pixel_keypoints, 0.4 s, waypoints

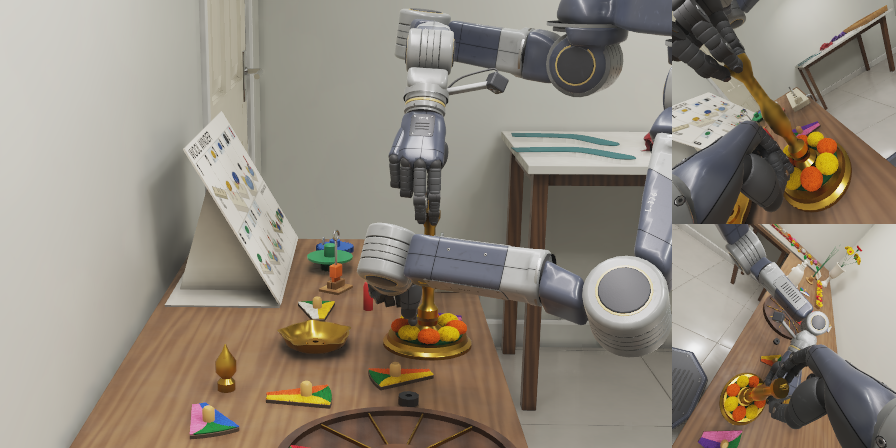R 135 -21 1458, 2 94 34, -20 34 -92, 34, tips 15 22 125, 24 71 126, 7 71 125, -10 40 65, -22 39 59. L 108 137 1481, 14 80 58, 0 59 -81, 0, tips 21 -44 80, 19 -40 121, 6 -44 74, -10 -40 66, -22 -39 60. Base. Camera 1330, 0 -97 -25

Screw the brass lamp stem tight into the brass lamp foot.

R602359499580469496604487503t500500500i500500500m500500500r500500501l500500500 L563551501572654501571640501t500500500i499500500m500500500r500500501l500501500 B500500500
